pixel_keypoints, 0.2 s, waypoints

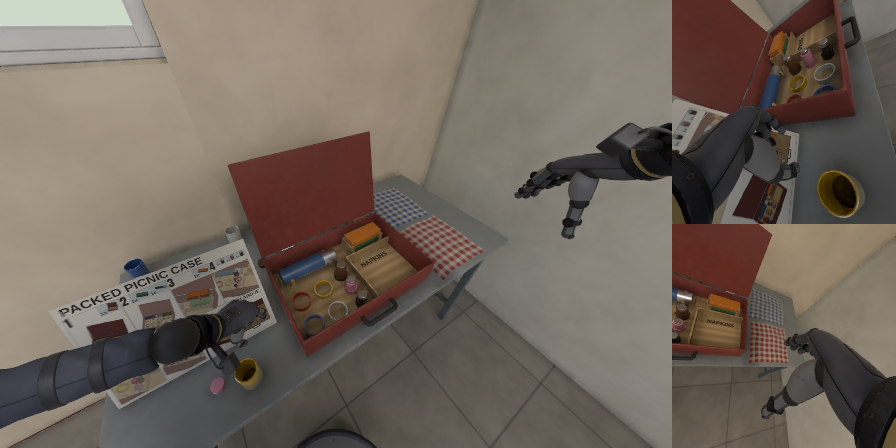R 394 -26 425, 0 75 67, -5 -67 74, 96, tips 15 -12 123, 21 106 124, 4 106 125, -13 107 122, -28 104 102. L -220 282 597, 1 70 72, -48 63 -61, 34, tips 15 -13 124, 15 -81 125, 6 -44 74, -10 -40 66, -22 -40 59. Base. Head -3 42. Camera 733, 0 -75 -67

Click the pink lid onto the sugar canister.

R753387501t500500500 L385648490393691485410658495t500500500i500500500m499501499r500500500l500500500 B500500500
